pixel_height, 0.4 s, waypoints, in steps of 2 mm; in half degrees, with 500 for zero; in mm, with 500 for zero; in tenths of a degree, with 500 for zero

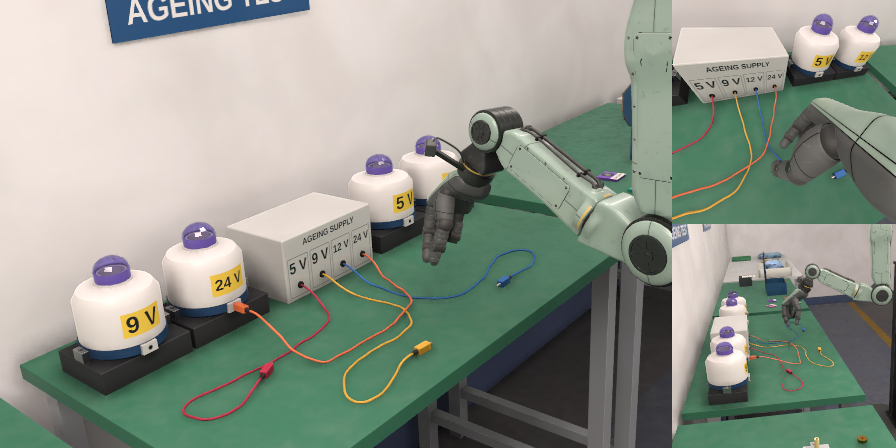R 128 552 1341, -33 89 -31, -15 27 95, 13, tips 19 34 149, 21 79 150, 7 53 89, -13 48 79. Base. Camera 1446, -3 34 94, 100 8 0

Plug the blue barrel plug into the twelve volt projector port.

R489249437506455524499t500499500i500500500m500500500r500500500 B500500500
